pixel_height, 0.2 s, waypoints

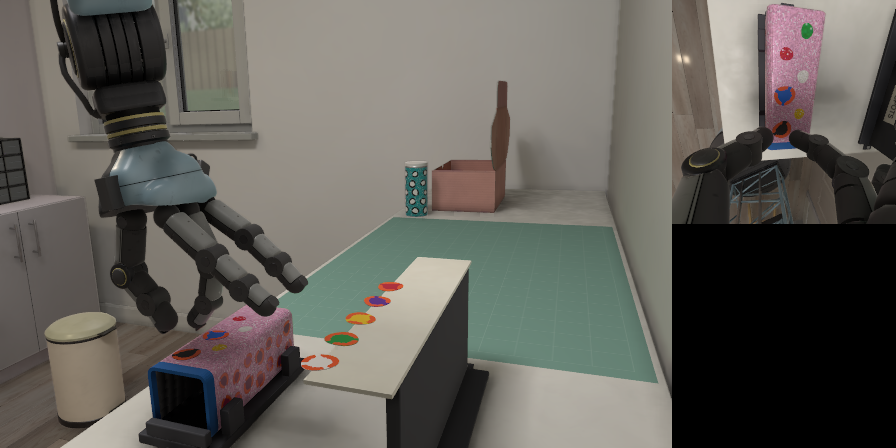R -170 211 563, 16 98 -7, 91 -18 -37, 18, tips 0 -25 176, 30 123 158, 0 16 177, -30 122 159. Camera 341, -1 22 98, 100 4 0

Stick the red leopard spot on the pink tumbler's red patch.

R258273160480500451501t500503500i500501499m500504501r500503498
